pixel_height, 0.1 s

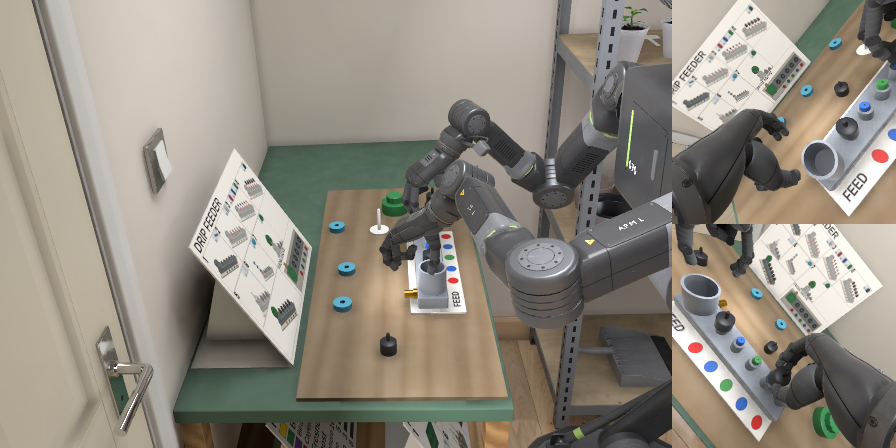R 153 733 1352, 0 100 0, -96 0 -28, 23, tips 15 26 124, 24 64 125, 6 65 125, -10 42 56, -22 41 51. L 102 728 1127, 0 100 0, 92 0 -40, 55, tips 15 -12 125, 24 -82 125, 6 -82 125, -10 -39 64, -21 -39 59. Base. Camera 843, -3 49 87, 100 7 0

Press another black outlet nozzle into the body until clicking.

R425210110500500500485t502517495i499492498m500492497r500500500l501499501 L401285108500495500501t500500500i500499500m500500500r500499501l500500500 B500500500
